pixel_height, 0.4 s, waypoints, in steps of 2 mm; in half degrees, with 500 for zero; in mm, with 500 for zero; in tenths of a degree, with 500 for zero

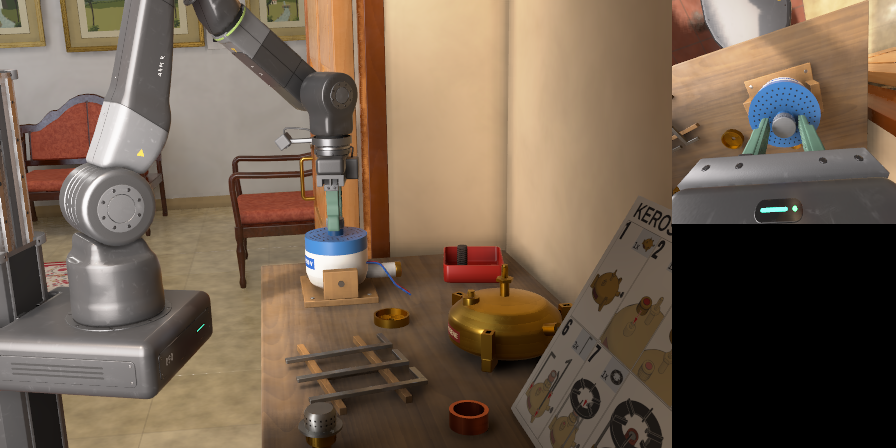R -15 341 1389, 0 100 0, 9 0 100, 41. Base. Camera 1325, -1 24 97, 100 4 0

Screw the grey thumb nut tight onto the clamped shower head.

R335220492500445500460 B500500500
